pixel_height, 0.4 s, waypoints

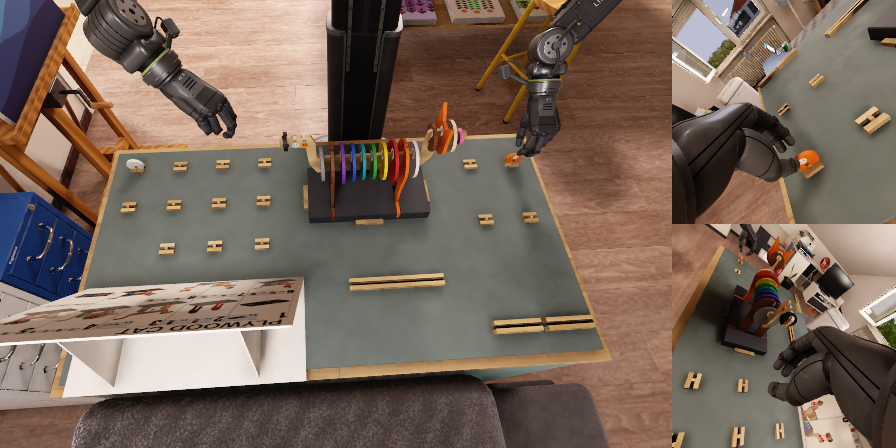R -201 500 452, 7 100 -3, 91 -8 -41, 15, tips 13 26 104, 20 53 105, 6 53 105, -9 34 55, -18 33 50. L 427 640 530, 0 99 -10, -6 10 99, 15, tips 13 -26 104, 20 -53 106, 5 -53 105, -9 -34 55, -18 -33 50. Base. Camera 710, 1 89 46, 100 -1 0

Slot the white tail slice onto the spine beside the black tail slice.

R174139147498555499499t500501500i500500500m500500500r500500501l500500500 L521146071500500500501t500500500i500500500m500500500r500500500l500500500 B500500500
